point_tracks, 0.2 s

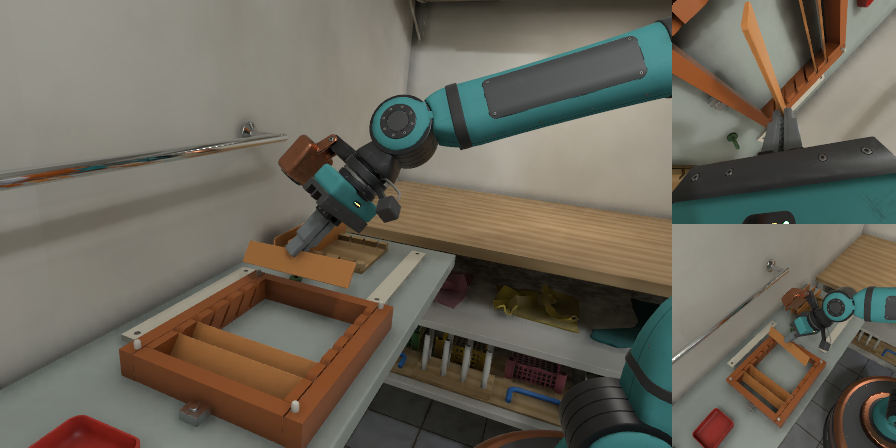R -56 35 650, -68 72 12, -51 -35 -79, 3. Camera 345, 6 -95 -30
0: (353.2, 186.5, 0.635)
1: (301.2, 249.5, 0.659)
2: (292.2, 244.8, 0.641)

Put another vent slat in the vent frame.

0: (349.0, 206.1, 0.618)
1: (290.9, 270.5, 0.622)
2: (284.6, 266.1, 0.605)
